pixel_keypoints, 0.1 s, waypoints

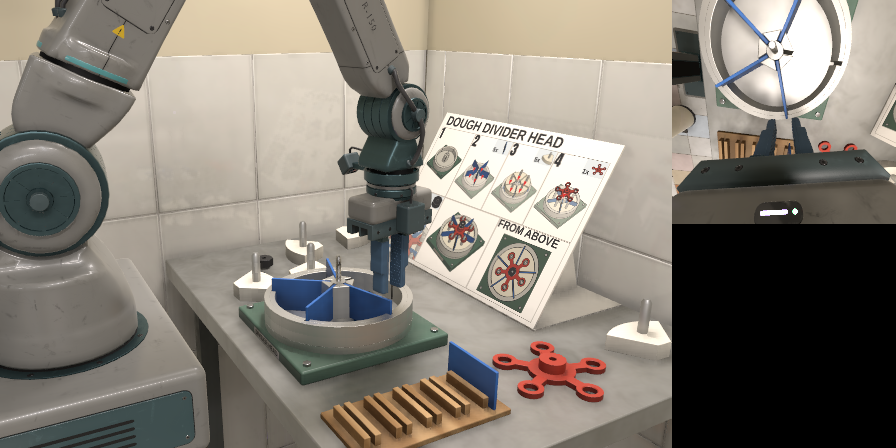R 71 75 863, 0 95 30, 74 -20 64, 22. Base. Camera 1257, 0 -96 -30

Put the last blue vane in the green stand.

R613476410596623414619610414 B501500500
